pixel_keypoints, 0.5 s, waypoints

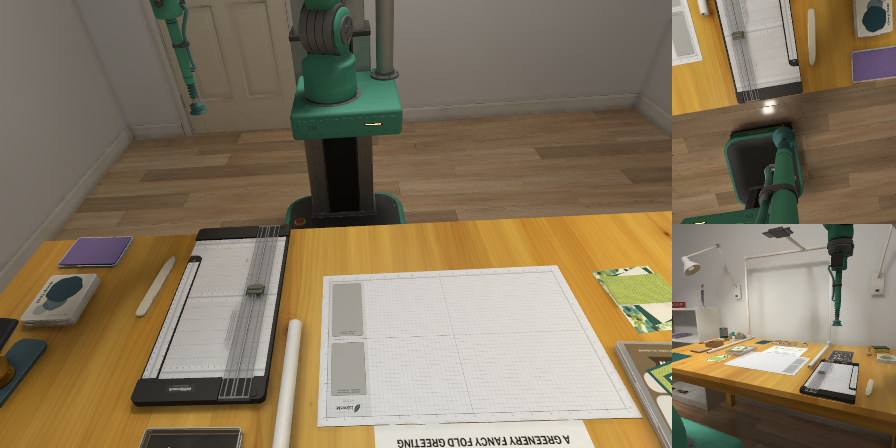R -252 -207 761, 8 76 64, -100 5 6, 40. Camera 577, -8 -77 -64

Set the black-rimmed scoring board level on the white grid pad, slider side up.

R357400435393489441359491441
